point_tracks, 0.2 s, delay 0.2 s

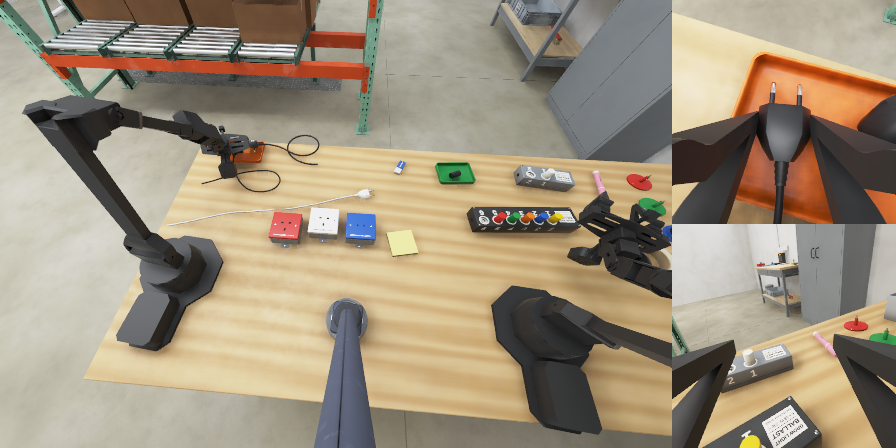R 676 -52 578, 50 -69 52, 86 47 -20, 66. L -375 -272 886, -12 -10 99, 98 -16 10, 34. Camera 652, 0 -50 -86
0: (623.0, 237.3, 0.515)
1: (597.6, 193.3, 0.586)
2: (636.8, 209.6, 0.569)
10: (221.5, 141.4, 0.767)
11: (240.4, 148.2, 0.888)
12: (225.4, 150.1, 0.883)

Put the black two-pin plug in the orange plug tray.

0: (623.0, 237.4, 0.515)
1: (597.5, 193.4, 0.587)
2: (636.7, 209.7, 0.569)
10: (222.4, 142.1, 0.772)
11: (240.4, 148.4, 0.893)
12: (226.8, 150.1, 0.888)
